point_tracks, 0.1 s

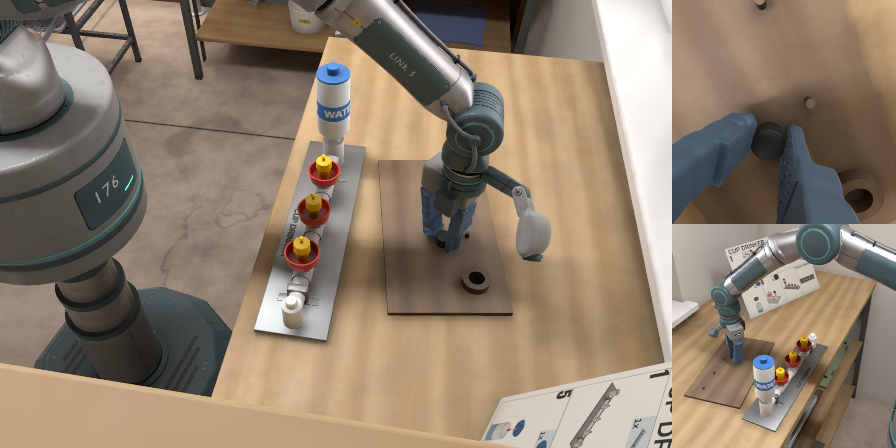R 186 27 1003, 0 67 75, 72 52 -47, 24. Base. Camera 795, 0 -66 -75
0: (460.2, 187.2, 0.913)
1: (438.5, 232.3, 1.013)
2: (460.2, 246.7, 0.993)
base: (0.000, 0.000, 0.000)

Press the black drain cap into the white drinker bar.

0: (460.8, 179.5, 0.899)
1: (444.8, 229.9, 0.994)
2: (454.8, 236.5, 0.984)
